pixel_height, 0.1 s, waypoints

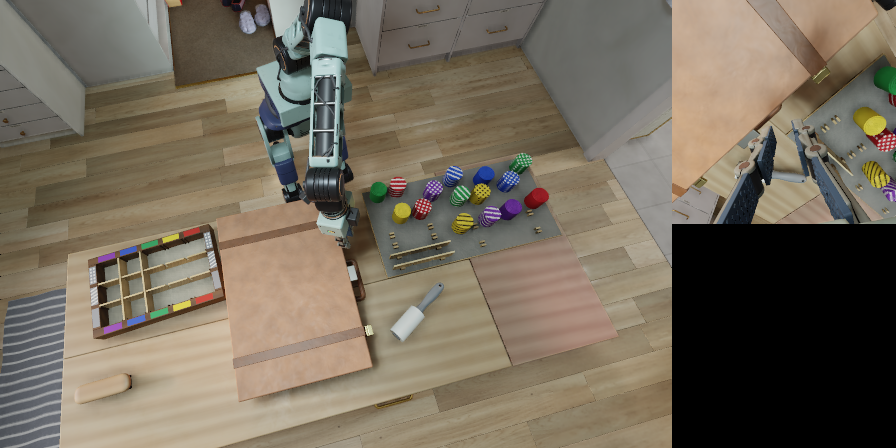R 23 883 318, 17 98 -4, 26 -1 97, 24. Base. Camera 1116, -1 93 37, 100 1 0

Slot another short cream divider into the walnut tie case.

R358236223500502500500 B500501500
